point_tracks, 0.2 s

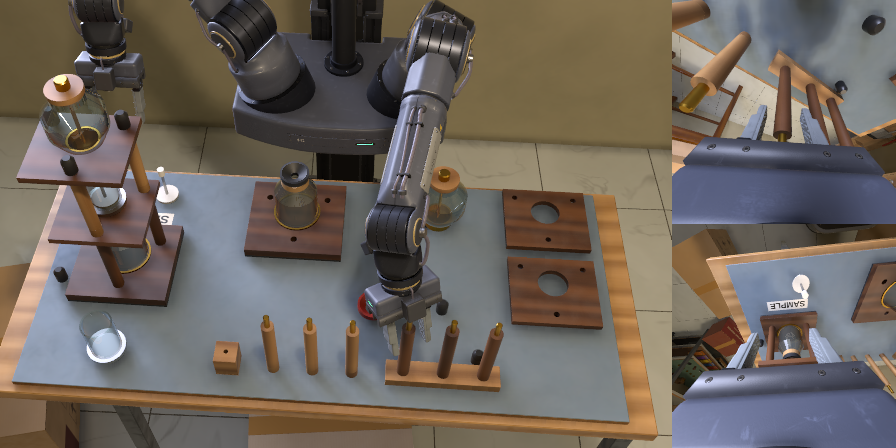R -406 -201 1456, -1 79 61, 100 5 -5, 72. L 120 189 1270, 15 81 56, 90 -35 26, 48. Base. Camera 1280, 0 -60 -80
0: (107.3, 56.5, 1.382)
1: (93.8, 114.4, 1.458)
2: (142.1, 116.8, 1.454)
10: (400.6, 282.4, 1.203)
11: (426.5, 331.1, 1.279)
12: (390.1, 347.1, 1.262)
base: (0.000, 0.000, 0.000)

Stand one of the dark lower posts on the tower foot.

0: (107.3, 56.6, 1.382)
1: (93.7, 114.5, 1.458)
2: (142.0, 116.8, 1.454)
10: (400.7, 282.3, 1.203)
11: (415.9, 335.8, 1.274)
12: (401.0, 342.3, 1.267)
